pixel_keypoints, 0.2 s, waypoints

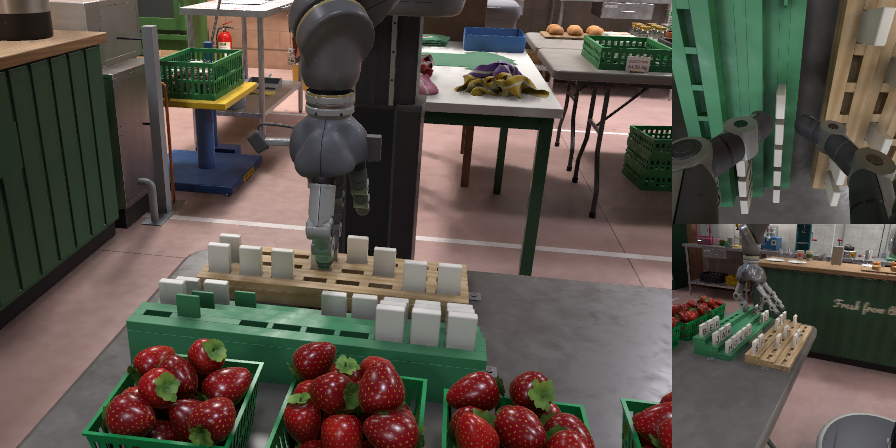R -11 27 883, -2 92 38, 17 -37 91, 19, tips 0 -22 175, 30 125 157, 0 20 178, -30 122 159. Base. Camera 500, 2 -92 -38

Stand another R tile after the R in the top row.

R460397587456526581463508582t500500501i500499500m500500500r500503497 B500500500
